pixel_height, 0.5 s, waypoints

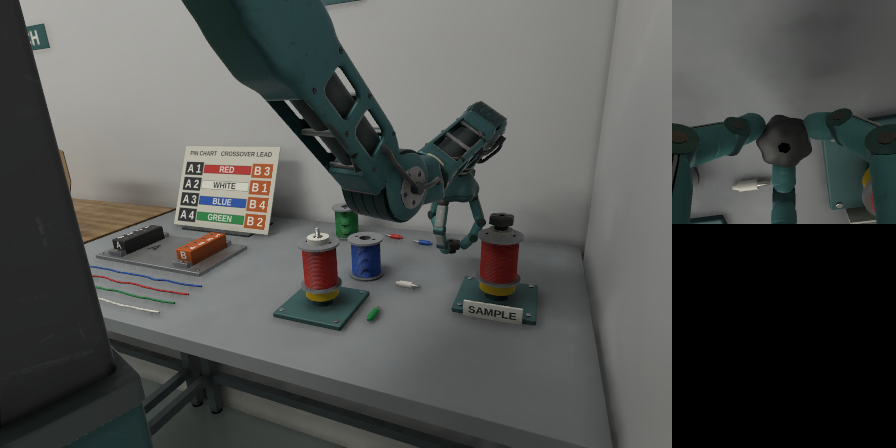R 210 312 786, 0 100 0, 40 0 -92, 33, tips 0 -24 152, 22 12 151, -21 12 152. Base. Camera 377, -2 31 95, 100 6 0

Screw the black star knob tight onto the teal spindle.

R429177187500460500485t500509497i488493495m513493494 B500500500
